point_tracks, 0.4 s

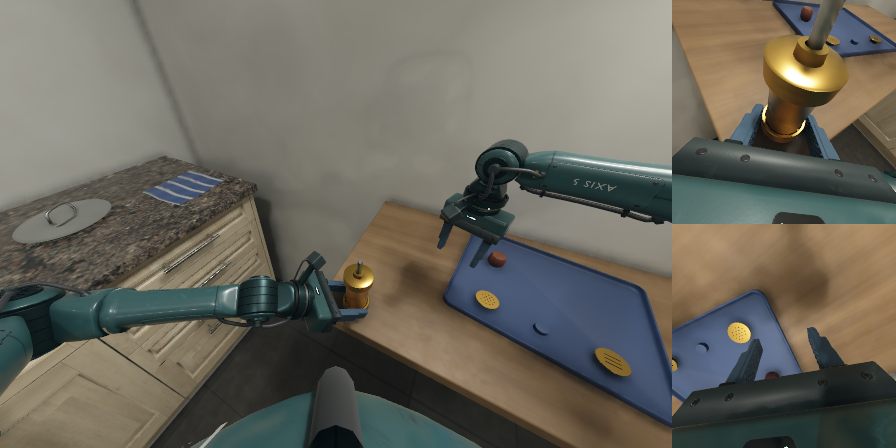R 271 62 497, 0 78 62, -66 -47 59, 64. L 39 165 489, 81 20 56, 36 59 -72, 57. Base. Camera 454, 0 -78 -63
0: (478.7, 205.9, 0.422)
1: (476.5, 261.6, 0.472)
2: (439.3, 241.2, 0.521)
10: (304.6, 298.4, 0.421)
11: (360.9, 314.5, 0.461)
12: (346.1, 284.9, 0.516)
base: (0.000, 0.000, 0.000)

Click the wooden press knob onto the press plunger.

0: (512.4, 206.8, 0.455)
1: (507.8, 257.5, 0.508)
2: (468.8, 240.6, 0.552)
10: (304.6, 298.2, 0.421)
11: (360.0, 312.2, 0.464)
12: (347.0, 286.5, 0.513)
